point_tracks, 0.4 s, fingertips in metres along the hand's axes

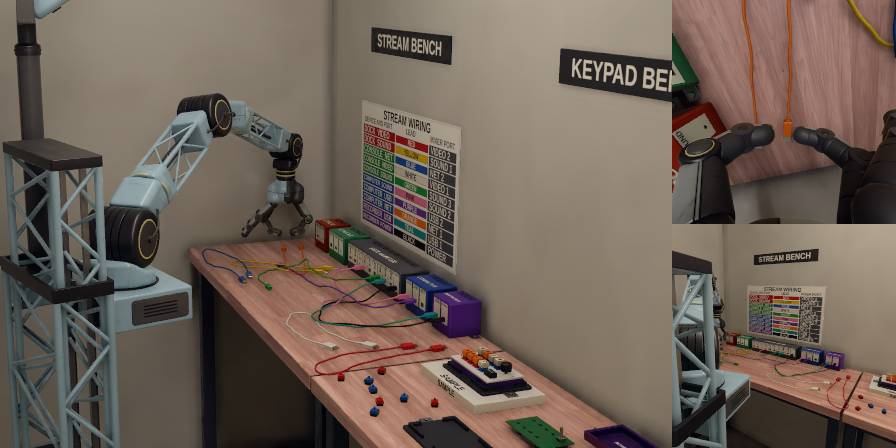R -154 34 3229, -1 97 23, -100 0 -4, 23, tips 0 -24 158, 30 124 157, 0 22 160, -30 125 157. Base. Camera 818, 1 -97 -23
0: (284.8, 195.7, 3.202)
1: (291.9, 233.9, 3.230)
2: (278.1, 233.9, 3.229)
3 thumb: (0.000, -0.024, 0.158)
4 index: (0.030, 0.124, 0.157)
5 middle: (0.000, 0.022, 0.160)
6 ring: (-0.030, 0.125, 0.157)
base: (0.000, 0.000, 0.000)

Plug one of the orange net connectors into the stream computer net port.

0: (283.1, 200.3, 3.219)
1: (290.2, 238.1, 3.248)
2: (276.3, 238.2, 3.246)
4 index: (0.030, 0.125, 0.157)
6 ring: (-0.030, 0.125, 0.156)
